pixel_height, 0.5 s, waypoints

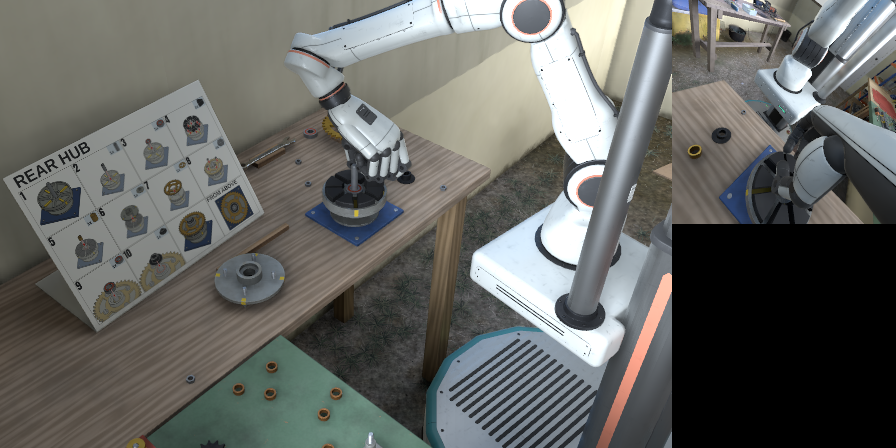R 66 864 1201, -2 100 8, 89 6 -45, 4, tips 24 51 155, 25 91 156, 9 62 106, -14 57 94, -30 56 84. Base. Camera 957, -1 64 77, 100 1 0

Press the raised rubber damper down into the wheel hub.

R373181078500500500498t500501499i500498499m500500499r500500500l500500500 B500500500
